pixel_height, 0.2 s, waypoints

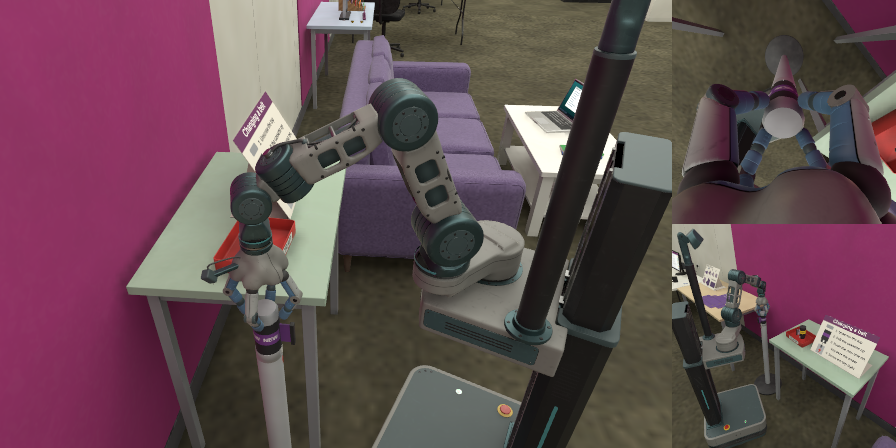R -145 685 700, 0 100 0, 18 0 98, 58, tips 0 -39 156, 38 0 157, 0 38 156, -39 0 157. Base. Camera 833, 0 56 83, 100 0 0

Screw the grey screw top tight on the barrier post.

R263308149500500500507t500496501i505500501m500505501r496500501 B500500500
